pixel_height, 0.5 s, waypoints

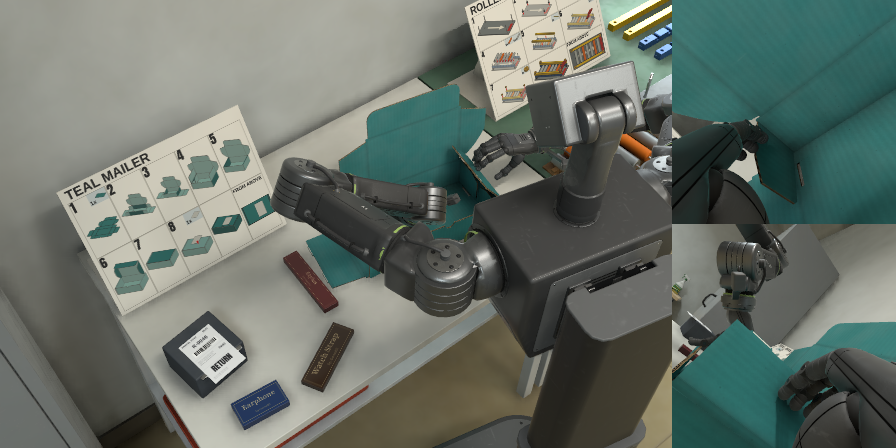R 281 1293 1241, -67 71 -20, -69 -70 -20, 58, tips 13 4 104, 18 75 106, 4 74 105, -10 75 102, -23 75 92. L 68 1326 1113, -3 100 5, 61 6 -79, 81, tips 13 31 89, 18 -110 90, 3 -110 90, -11 -111 88, -26 -106 69. Base. Camera 1391, -4 76 65, 100 5 0

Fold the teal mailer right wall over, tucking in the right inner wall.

R473179080500500500496t500503500i500500500m500498500r500498500l500499500 L396227058498500498500t502500499i501500499m501507505r500500500l500500500 B500500500
